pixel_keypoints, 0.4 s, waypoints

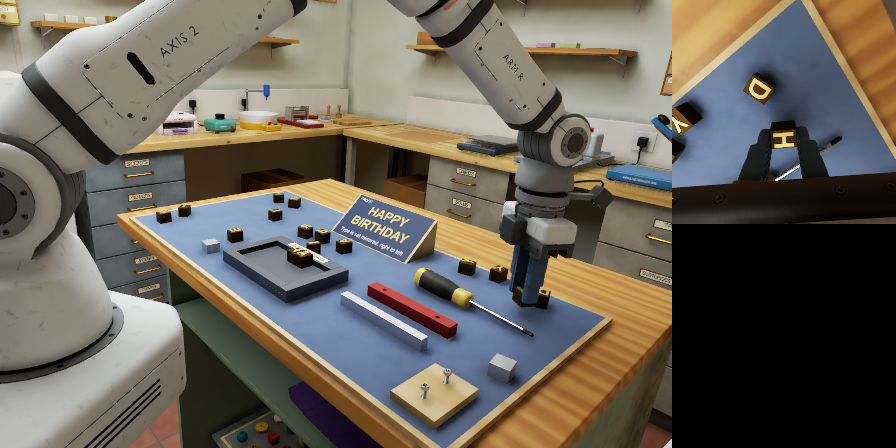R 278 97 697, -4 94 33, 18 33 -93, 25. Base. Camera 360, 5 -94 -33

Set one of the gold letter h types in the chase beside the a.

R662438504640548497660562511 B500500500
